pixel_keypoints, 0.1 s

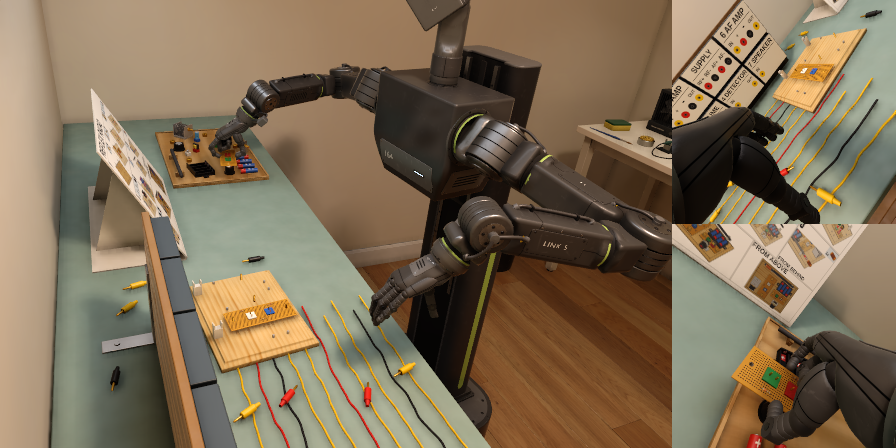R -304 -184 1561, -8 88 46, -98 2 -21, 25, tips 13 14 91, 14 65 92, 5 38 53, -9 35 47, -18 35 43. L 114 146 920, -7 87 48, 99 2 12, 81, tips 13 10 103, 18 -89 104, 3 -90 105, -11 -90 102, -24 -88 86. Base. Camera 679, 8 -87 -48

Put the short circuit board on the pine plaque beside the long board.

R393356449400421449389421450t500506499i500495498m500500500r500500500l500500500 L577538500596630500537630500 B500500500
